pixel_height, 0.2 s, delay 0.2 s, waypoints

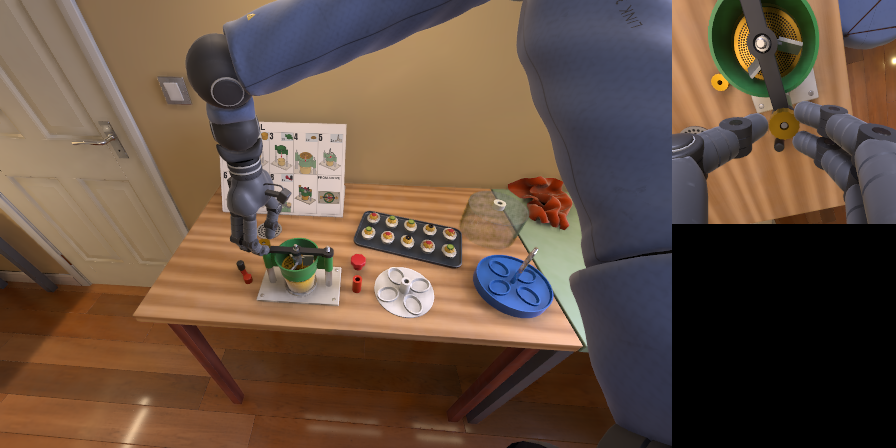R -168 453 446, 0 100 -1, -39 -1 -92, 23, tips 0 -26 176, 15 19 178, -15 20 178. Base. Camera 620, 0 67 74, 100 0 0

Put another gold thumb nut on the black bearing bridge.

R261226197500487500509t500498501i500508500m500507499 B500500500
